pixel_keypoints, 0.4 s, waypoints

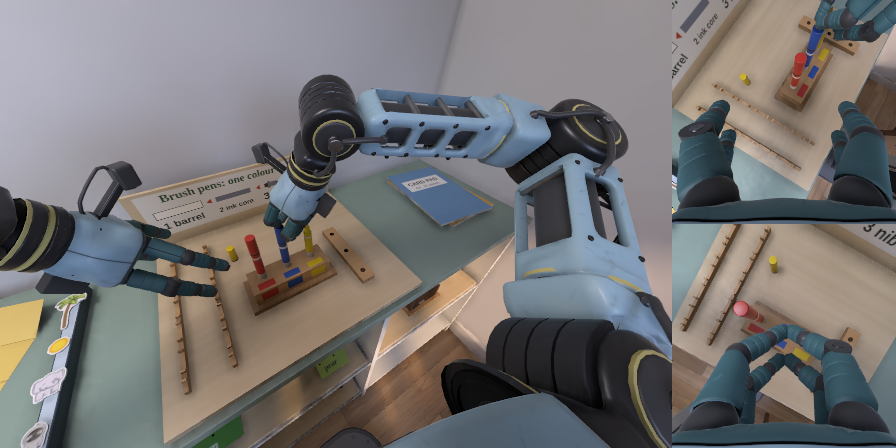R -89 5 418, -38 54 75, 49 -58 66, 0, tips 19 -2 130, 19 9 131, -19 6 131, -19 -5 131. L -222 52 332, 27 28 92, 88 32 -36, 112, tips 18 65 131, 19 -65 131, -19 -65 131, -19 65 131. Base. Camera 469, 0 -75 -67

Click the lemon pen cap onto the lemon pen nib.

R468434497446509493454496501t499507497i500486494m500488494r500513493 L236526496378579498319528498i500500500m500500500 B500500500
